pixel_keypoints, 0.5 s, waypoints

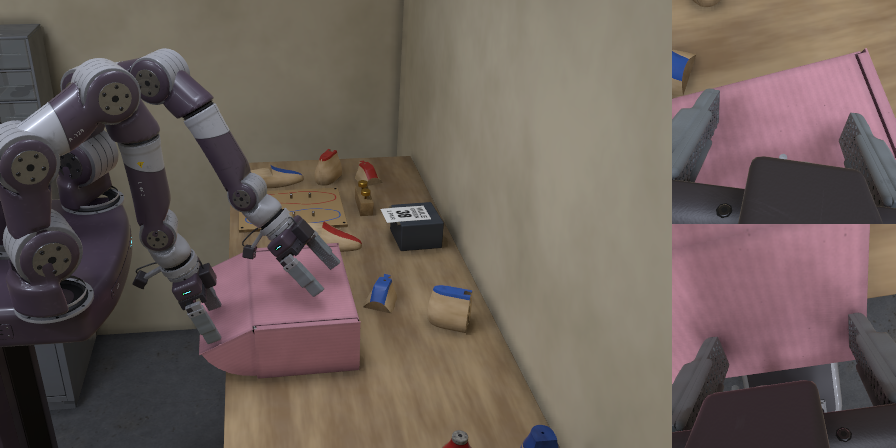R -240 185 1444, 34 79 51, 13 50 -85, 94. L -25 102 1486, 66 73 16, -31 46 -83, 94. Base. Camera 949, 0 -88 -47

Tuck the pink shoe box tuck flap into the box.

R349568522375614519374664519 L454521505485609505503564505 B500500500
